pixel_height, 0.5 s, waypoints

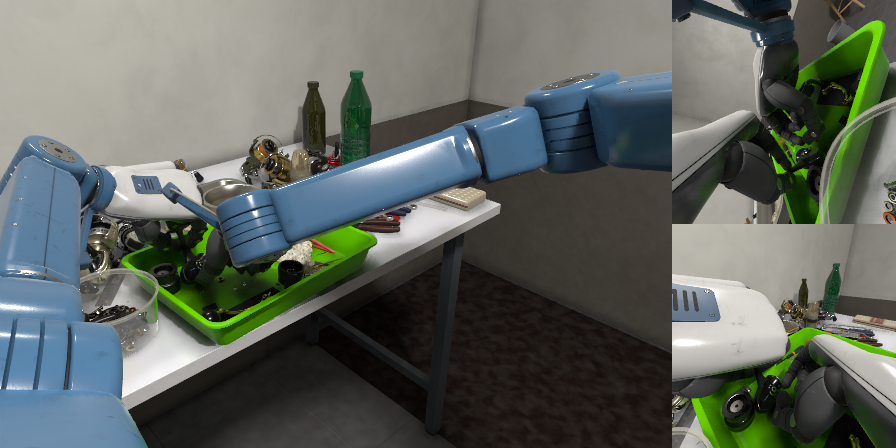R -213 466 766, -54 80 25, 30 -10 95, 0, tips 24 53 154, 26 81 157, 8 61 105, -14 57 94, -30 55 85. L -262 427 793, -4 82 58, -91 21 -36, 0, tips 21 -51 176, 23 -77 178, 10 -64 89, -14 -61 80, -31 -59 72. Camera 492, 0 44 90, 100 0 0

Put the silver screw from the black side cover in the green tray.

R211266030501513498501t500500500i501500501m500500500r500500500l500500500 L182242060503500495500t500492498i501507498m500500500r499500500l501500500
